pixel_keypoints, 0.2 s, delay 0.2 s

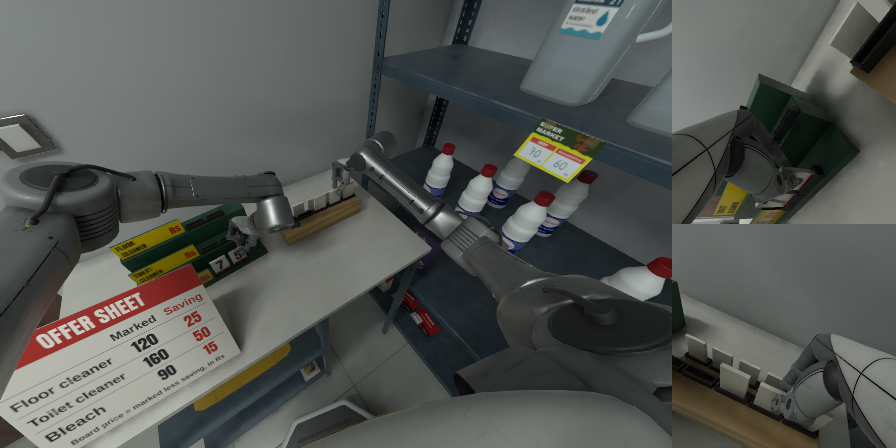R 4 -119 842, -22 76 61, -54 -62 57, 0, tips 17 41 134, 18 57 136, 7 47 72, -11 44 64. L -290 75 732, -41 79 45, 66 60 -46, 0, tips 17 -40 134, 18 -60 136, 7 -49 68, -11 -47 60. Base. Camera 657, 0 -68 -73

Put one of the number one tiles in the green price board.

R509394483503446481498439488t503529487i506471485m500501496r500501497 L414486494406538492402529498t498510500i499489500m500503504r500502506 B500500500
